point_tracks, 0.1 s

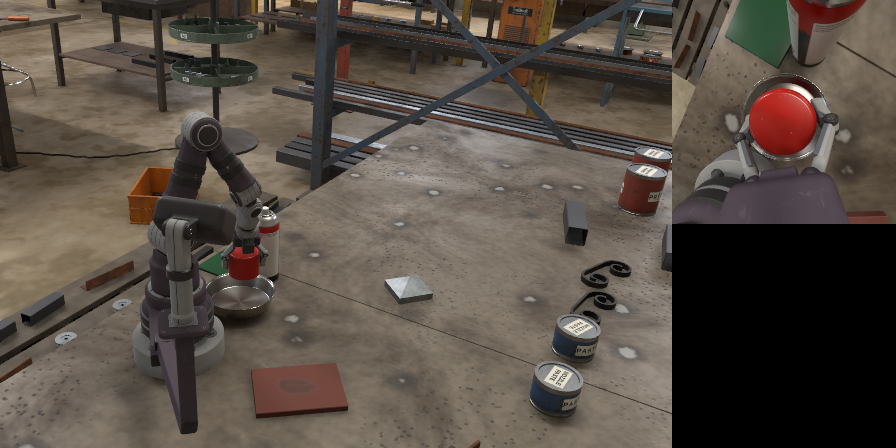R -194 81 1419, -16 62 77, 97 -7 25, 65. Camera 813, 5 -89 -44
0: (246.1, 226.3, 1.326)
1: (222.5, 262.9, 1.408)
2: (262.9, 259.7, 1.430)

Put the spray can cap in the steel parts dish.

0: (245.8, 237.3, 1.333)
1: (223.9, 273.8, 1.414)
2: (259.4, 269.6, 1.436)
